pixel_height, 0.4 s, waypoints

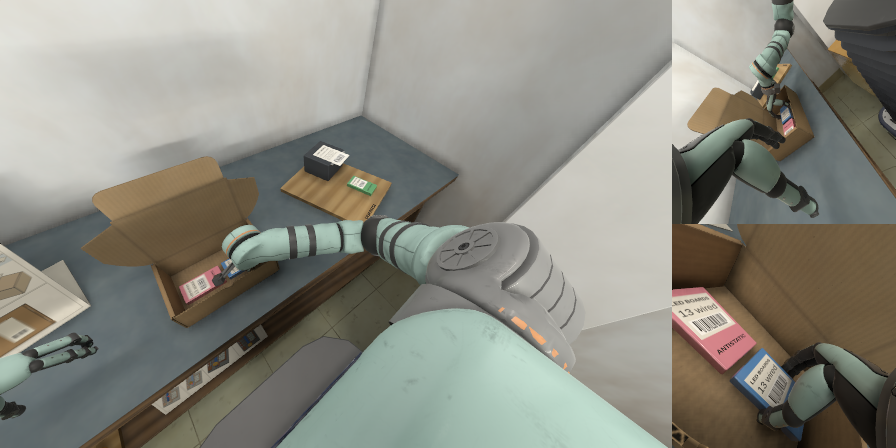R -226 574 308, 0 100 -1, -64 0 77, 50, tips 13 7 104, 17 69 105, 4 69 105. L -390 428 25, -9 99 11, -54 4 -84, 78, tips 13 6 105, 17 -84 106, 4 -85 105. Base. Camera 591, 5 79 62, 100 -7 0

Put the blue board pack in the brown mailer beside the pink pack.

R241259017500500500506t501496500i500503500m500503500 L053377163500500500501t500499500i500500500m500500500 B500500500
